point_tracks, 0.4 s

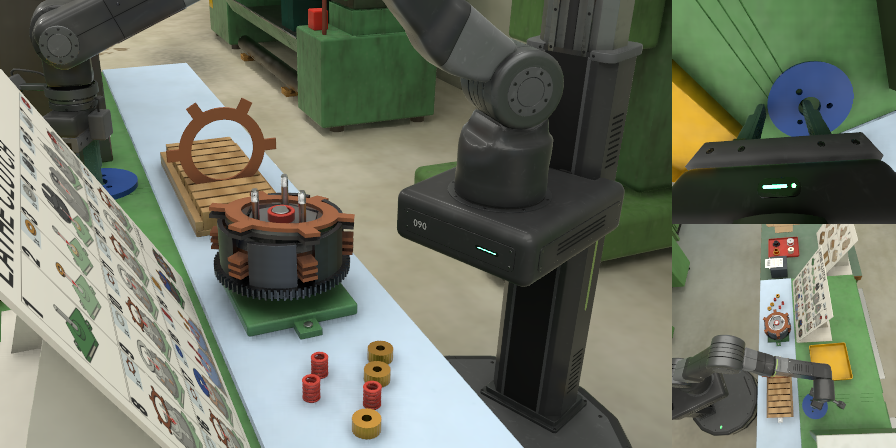R -360 -53 1066, -1 90 43, 9 -43 90, 53. Base. Camera 429, 0 -90 -43
0: (73.1, 105.2, 1.014)
1: (75.1, 196.1, 1.033)
2: (95.0, 176.5, 1.099)
base: (0.000, 0.000, 0.000)

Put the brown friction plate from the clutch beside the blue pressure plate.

0: (72.7, 102.0, 1.011)
1: (74.8, 193.2, 1.030)
2: (94.8, 173.7, 1.096)
